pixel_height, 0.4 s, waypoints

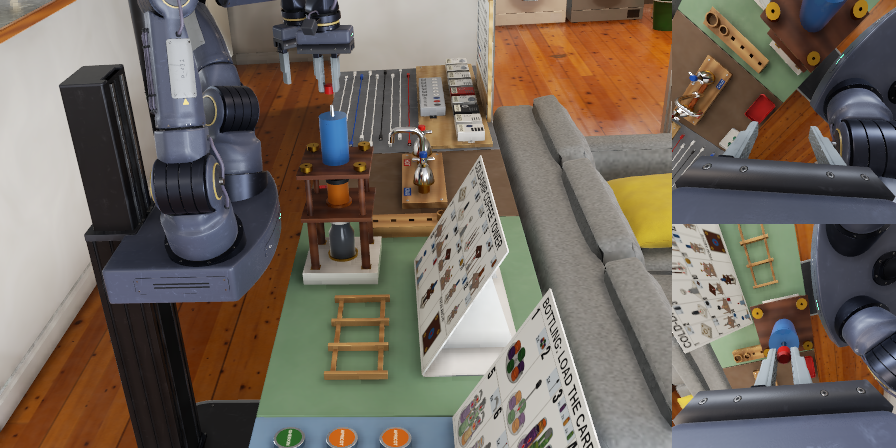R -50 491 1569, 0 100 0, -98 0 21, 19. L -115 521 1763, 0 100 0, -84 0 -55, 73. Base. Camera 933, -3 46 89, 100 7 0

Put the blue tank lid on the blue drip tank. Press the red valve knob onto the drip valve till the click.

R329091426500500500482 L302074412 B500500500
